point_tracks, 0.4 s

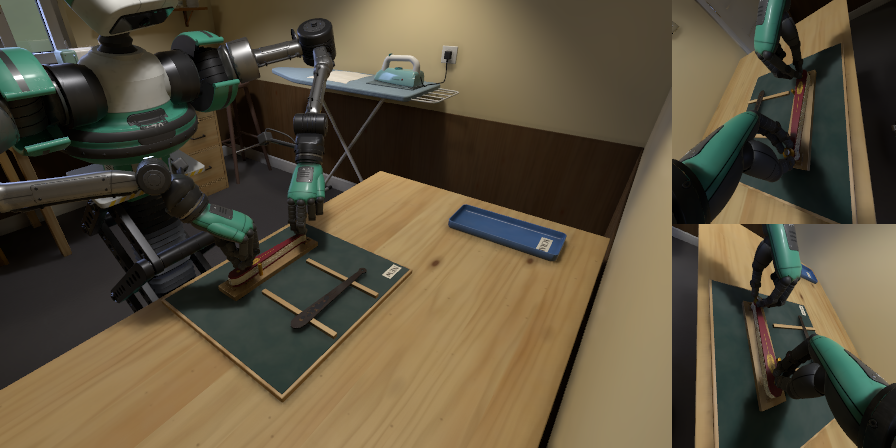R -185 71 725, 1 85 52, 98 -11 16, 0, tips 15 41 124, 24 50 125, 7 50 126, -10 41 60, -22 40 55. L -78 4 842, 1 84 54, 10 -54 84, 9, tips 15 -34 124, 24 -58 125, 6 -58 124, -10 -43 56, -22 -42 51. Base. Camera 508, -1 -85 -52
0: (228.8, 205.1, 0.662)
1: (233.4, 260.6, 0.723)
2: (244.1, 259.3, 0.726)
3: (0.015, 0.041, 0.124)
4: (0.024, 0.050, 0.125)
5: (0.007, 0.050, 0.126)
6: (-0.010, 0.041, 0.060)
7: (-0.022, 0.040, 0.055)
10: (296.7, 175.7, 0.778)
11: (301.3, 221.2, 0.854)
12: (299.0, 228.3, 0.830)
13: (0.015, -0.034, 0.124)
14: (0.024, -0.058, 0.125)
15: (0.006, -0.058, 0.124)
16: (-0.010, -0.043, 0.056)
17: (-0.022, -0.042, 0.051)
base: (0.000, 0.000, 0.000)

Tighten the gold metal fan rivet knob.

0: (228.8, 204.9, 0.662)
1: (233.4, 260.5, 0.723)
2: (244.0, 259.2, 0.726)
3: (0.015, 0.045, 0.123)
4: (0.024, 0.049, 0.125)
5: (0.006, 0.049, 0.125)
7: (-0.021, 0.040, 0.055)
10: (297.3, 175.5, 0.778)
11: (303.9, 222.7, 0.848)
12: (297.3, 226.3, 0.836)
13: (0.016, -0.047, 0.120)
14: (0.022, -0.053, 0.123)
15: (0.006, -0.053, 0.122)
17: (-0.021, -0.041, 0.052)
